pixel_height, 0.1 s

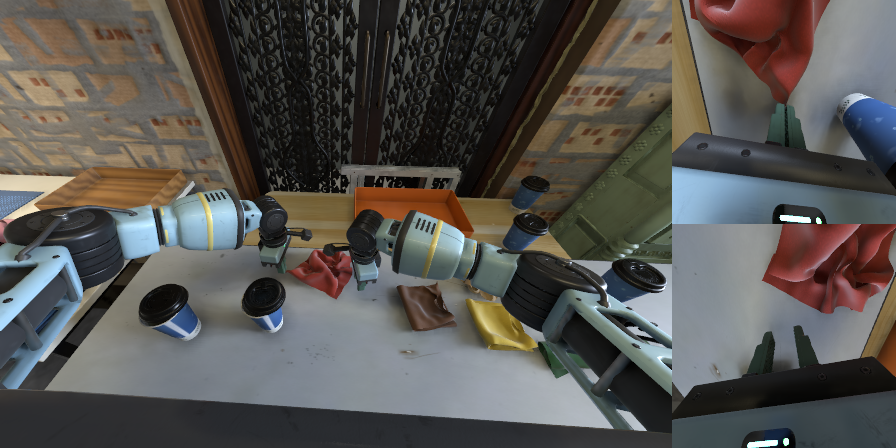R 67 565 336, 0 100 -1, -16 1 99, 28. L -162 569 381, -1 100 -7, -14 -7 -99, 2. Base. Head 3 45. Camera 629, 0 71 71, 100 0 0

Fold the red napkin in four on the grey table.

R359280064 L271266065499499500504 B500500500
